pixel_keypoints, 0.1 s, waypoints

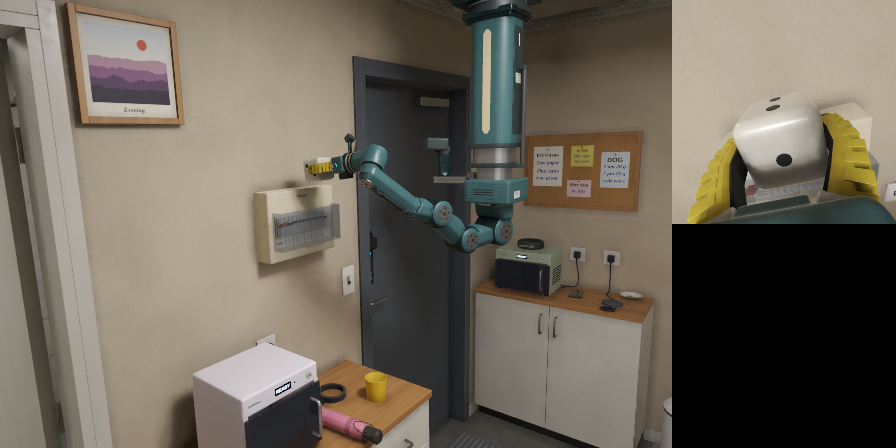R -56 -185 1569, -75 6 66, 65 -15 75, 76. Base. Camera 902, -4 -99 -16

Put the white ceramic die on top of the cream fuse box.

R498409519464418521481416515 B500500500
